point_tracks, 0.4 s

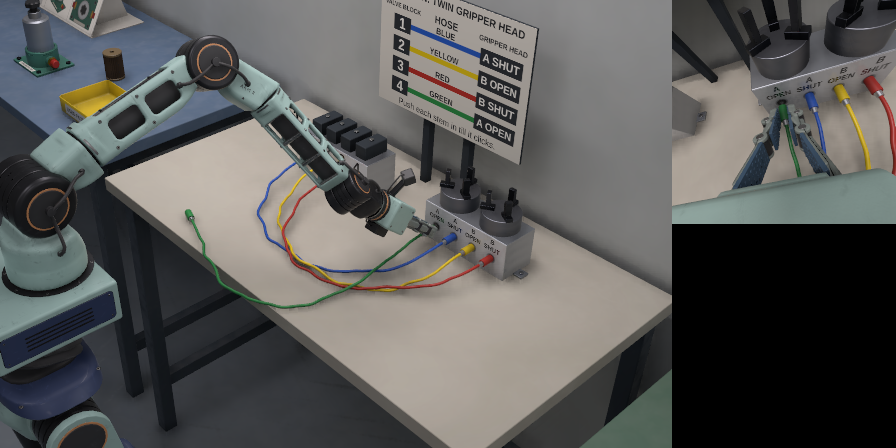R 184 8 1917, 58 24 78, 66 43 -62, 14. Base. Camera 1156, 0 -82 -57
0: (392.7, 212.4, 1.823)
1: (417.2, 223.1, 1.928)
2: (429.0, 230.2, 1.906)
base: (0.000, 0.000, 0.000)

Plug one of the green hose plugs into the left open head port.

0: (397.2, 209.3, 1.830)
1: (423.9, 221.6, 1.930)
2: (430.8, 225.7, 1.918)
